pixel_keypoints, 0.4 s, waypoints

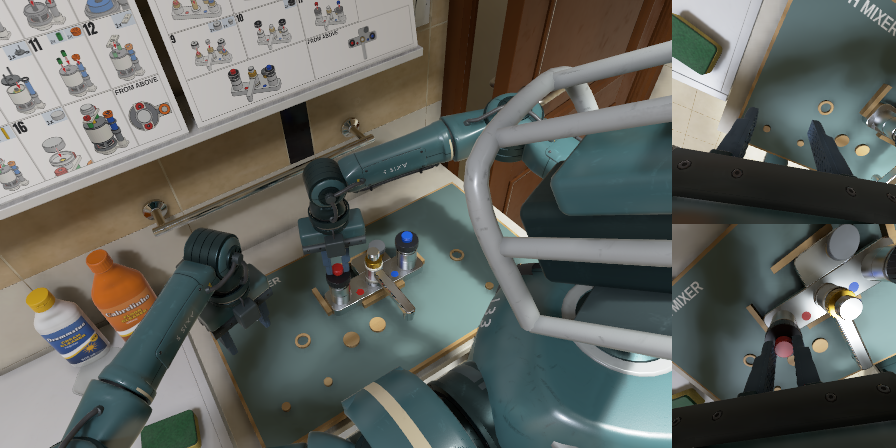R 2 78 892, 10 69 72, 98 -18 4, 21. L -148 183 794, 9 69 72, 71 -55 44, 59. Base. Camera 1661, -9 -69 -72

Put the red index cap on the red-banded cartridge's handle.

R494500507496564509506564504 L393597500430638499392684499 B501501500
